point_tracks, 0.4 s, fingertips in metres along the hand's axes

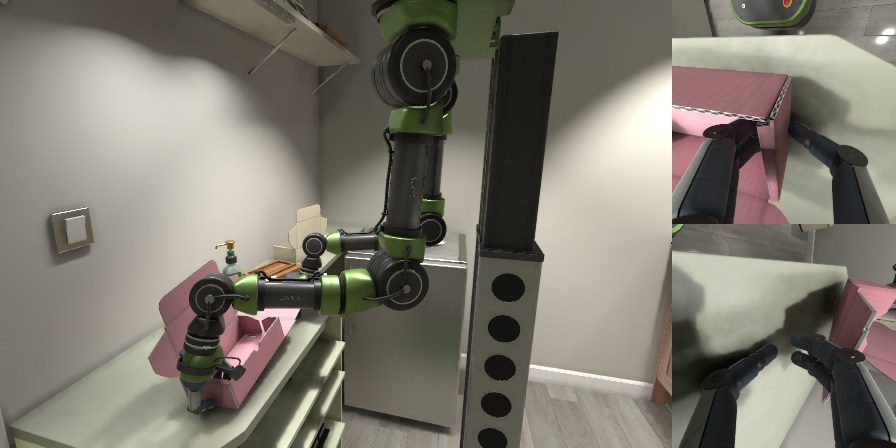R -137 274 1085, -36 73 -58, -11 -65 -75, 13, tips 0 -16 146, 12 15 146, -12 15 146. L -245 347 759, 1 81 58, -35 55 -76, 8, tips 0 12 142, 12 -13 145, -12 -12 146. Base. Camera 540, 0 -97 -23
0: (304.2, 283.7, 1.155)
1: (288.4, 320.8, 1.098)
2: (286.0, 315.5, 1.073)
3 thumb: (0.000, -0.016, 0.146)
4 index: (0.012, 0.015, 0.146)
5 middle: (-0.012, 0.015, 0.146)
10: (200.3, 360.1, 0.689)
11: (209.1, 402.1, 0.749)
12: (217.3, 389.8, 0.769)
13 thumb: (0.000, 0.012, 0.142)
14 index: (0.012, -0.013, 0.145)
15 middle: (-0.012, -0.012, 0.146)
base: (0.000, 0.000, 0.000)

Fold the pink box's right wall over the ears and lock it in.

0: (303.6, 283.6, 1.150)
1: (287.9, 321.1, 1.095)
2: (285.4, 316.0, 1.069)
4 index: (0.012, 0.015, 0.147)
5 middle: (-0.012, 0.015, 0.147)
10: (214.2, 351.2, 0.725)
11: (211.5, 403.6, 0.757)
12: (221.5, 392.1, 0.785)
13 thumb: (0.000, 0.014, 0.142)
14 index: (0.012, -0.015, 0.145)
15 middle: (-0.012, -0.014, 0.146)
